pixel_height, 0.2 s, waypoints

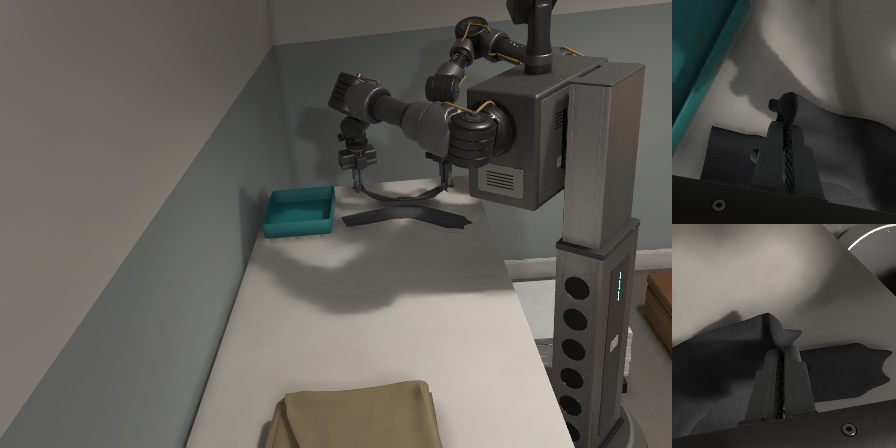R 250 779 1833, 0 100 0, 75 0 -66, 4. L -16 781 1888, -4 99 15, 96 0 28, 5. Base. Camera 867, -5 43 90, 99 11 0

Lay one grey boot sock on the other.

R445183086499501499502 L358186084498502499502 B500500500
